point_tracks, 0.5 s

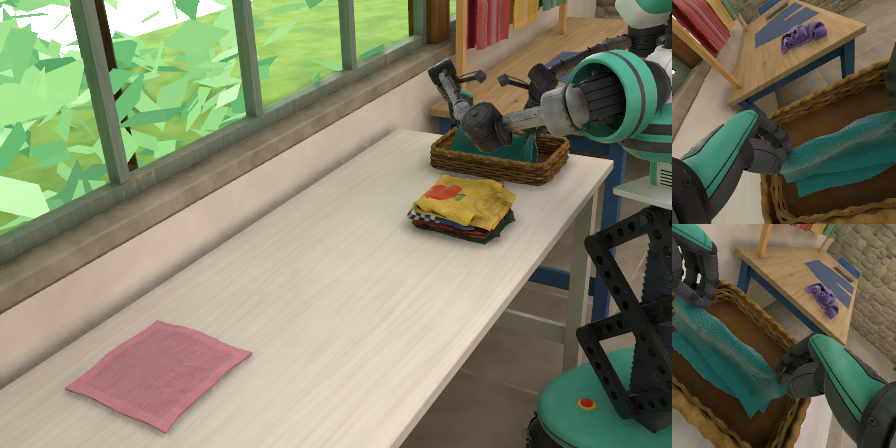R 544 -256 2142, -6 87 49, 32 -45 84, 0, tips 17 46 122, 22 58 126, 4 56 125, -12 50 121, -28 53 110. L 388 -290 2234, 20 90 39, -42 44 -79, 0, tips 18 -48 120, 22 -56 125, 4 -56 125, -13 -52 122, -27 -53 109. Base. Camera 880, -7 -89 -45
0: (534.8, 92.1, 2.084)
1: (526.6, 133.8, 2.134)
2: (527.4, 131.4, 2.150)
3: (0.017, 0.046, 0.122)
4: (0.022, 0.058, 0.126)
5: (0.004, 0.056, 0.125)
6: (-0.012, 0.050, 0.121)
7: (-0.028, 0.053, 0.110)
10: (461.0, 85.6, 2.186)
11: (465.3, 126.1, 2.226)
12: (467.2, 123.8, 2.242)
13: (0.018, -0.048, 0.120)
14: (0.022, -0.056, 0.125)
15: (0.004, -0.056, 0.125)
16: (-0.013, -0.052, 0.122)
17: (-0.027, -0.053, 0.109)
base: (0.000, 0.000, 0.000)

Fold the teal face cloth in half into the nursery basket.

0: (535.6, 94.2, 2.093)
1: (527.4, 135.7, 2.143)
2: (528.2, 133.2, 2.160)
3: (0.018, 0.067, 0.111)
4: (0.020, 0.039, 0.118)
5: (0.004, 0.049, 0.121)
7: (-0.028, 0.052, 0.110)
10: (462.3, 87.2, 2.197)
11: (466.1, 127.5, 2.237)
12: (468.1, 125.2, 2.252)
13: (0.019, -0.064, 0.112)
14: (0.020, -0.042, 0.119)
15: (0.005, -0.050, 0.122)
17: (-0.028, -0.054, 0.109)
